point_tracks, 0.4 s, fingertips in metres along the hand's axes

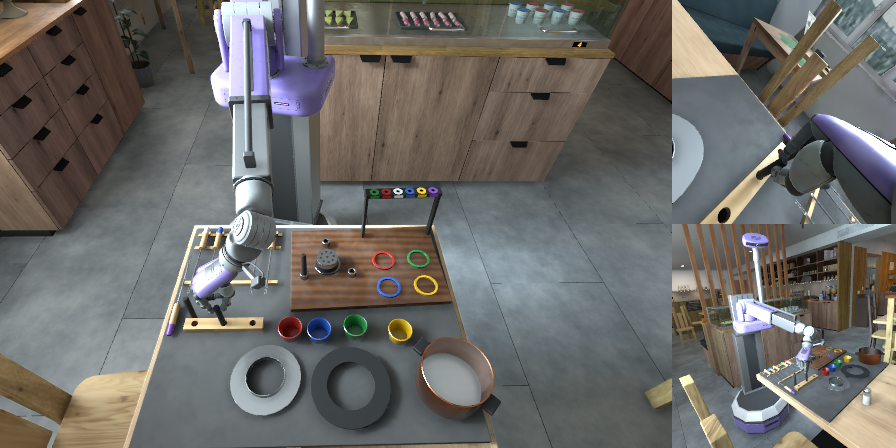R -263 186 841, -2 70 72, -95 21 -24, 0, tips 15 38 123, 15 64 122, 6 36 87, -9 31 78, -19 32 70. Base. Camera 841, 3 -69 -72
0: (205.1, 274.2, 0.755)
1: (221.7, 305.2, 0.843)
2: (212.6, 307.6, 0.838)
3 thumb: (0.015, 0.038, 0.123)
4 index: (0.015, 0.064, 0.122)
5 middle: (0.006, 0.036, 0.087)
6 ring: (-0.009, 0.031, 0.078)
7 little: (-0.019, 0.032, 0.070)
base: (0.000, 0.000, 0.000)

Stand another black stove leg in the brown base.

0: (204.7, 273.3, 0.753)
1: (221.4, 304.5, 0.841)
2: (212.3, 306.9, 0.836)
3 thumb: (0.017, 0.055, 0.116)
4 index: (0.017, 0.049, 0.120)
5 middle: (0.006, 0.034, 0.082)
6 ring: (-0.009, 0.030, 0.073)
7 little: (-0.016, 0.031, 0.065)
